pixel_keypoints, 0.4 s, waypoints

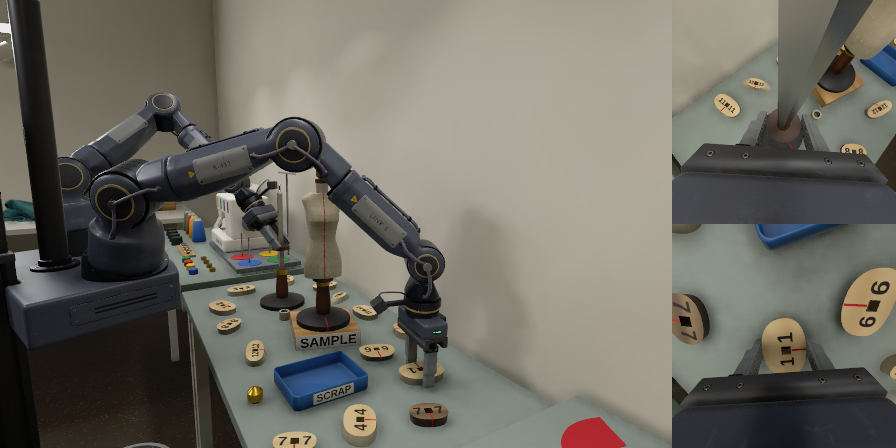R 163 287 782, 0 98 17, -30 -17 94, 58. L -157 55 1150, 60 79 -10, -35 16 -92, 49. Base. Camera 429, 0 -99 -17

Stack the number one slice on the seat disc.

R584631501591732504573704497 L421507508440560512450553505 B500500500
